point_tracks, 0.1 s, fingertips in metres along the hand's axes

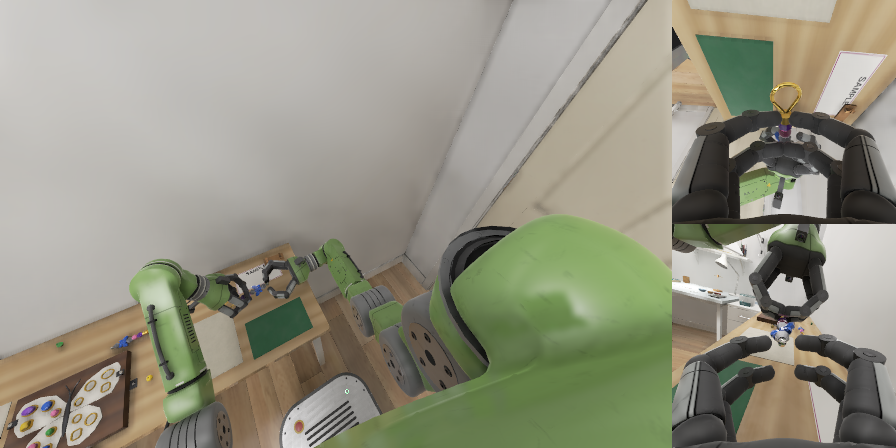R -228 201 722, -85 40 -34, -51 -79 33, 22, tips 18 -19 131, 18 19 131, -18 19 130, -18 -18 130. L -279 220 681, 37 40 84, -52 -66 55, 6, tips 18 12 131, 18 -10 131, -18 -6 129, -18 6 129. Base. Camera 797, 0 -65 -76
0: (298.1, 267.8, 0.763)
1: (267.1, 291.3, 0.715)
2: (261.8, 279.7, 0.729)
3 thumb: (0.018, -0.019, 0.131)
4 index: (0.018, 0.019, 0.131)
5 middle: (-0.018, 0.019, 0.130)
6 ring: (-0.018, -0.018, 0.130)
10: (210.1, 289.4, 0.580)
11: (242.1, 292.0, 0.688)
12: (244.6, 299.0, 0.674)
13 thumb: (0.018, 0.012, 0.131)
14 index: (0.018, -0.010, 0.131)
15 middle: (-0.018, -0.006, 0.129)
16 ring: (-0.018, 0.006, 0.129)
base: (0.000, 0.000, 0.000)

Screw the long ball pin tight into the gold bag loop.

0: (296.9, 265.4, 0.763)
1: (266.0, 288.6, 0.726)
2: (260.4, 277.2, 0.719)
3 thumb: (0.018, -0.020, 0.130)
4 index: (0.018, 0.019, 0.130)
6 ring: (-0.018, -0.019, 0.130)
10: (210.1, 289.4, 0.580)
11: (242.4, 292.7, 0.686)
12: (244.3, 298.2, 0.675)
13 thumb: (0.018, 0.003, 0.125)
14 index: (0.018, 0.006, 0.120)
15 middle: (-0.018, 0.005, 0.122)
16 ring: (-0.018, -0.005, 0.122)
